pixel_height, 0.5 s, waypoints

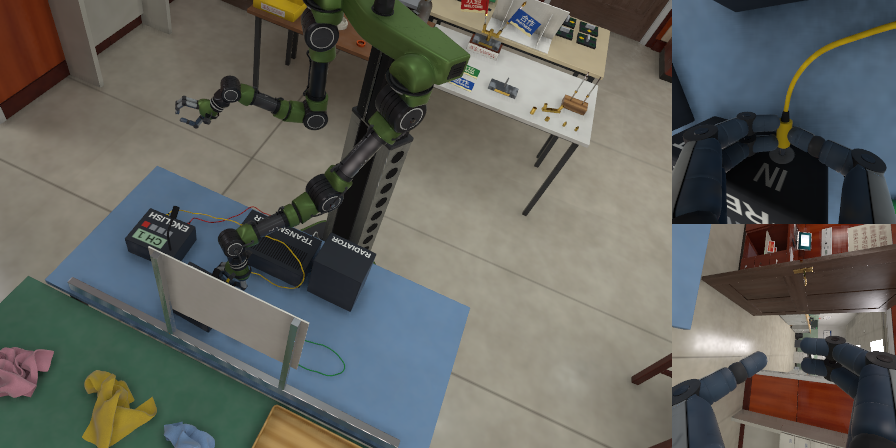R -389 1344 1489, -95 26 -17, -26 -96 -4, 32, tips 0 -25 129, 12 24 131, -12 24 131. L -133 1600 939, -32 94 13, 82 34 -46, 7, tips 0 12 129, 12 -12 131, -12 -12 130. Base. Camera 1631, 13 78 61, 99 -16 0

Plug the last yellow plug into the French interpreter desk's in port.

R176115286500500500500t500500500i500499500m500499500 L227281030500500500512t500507500i500494500m500494500 B500500500
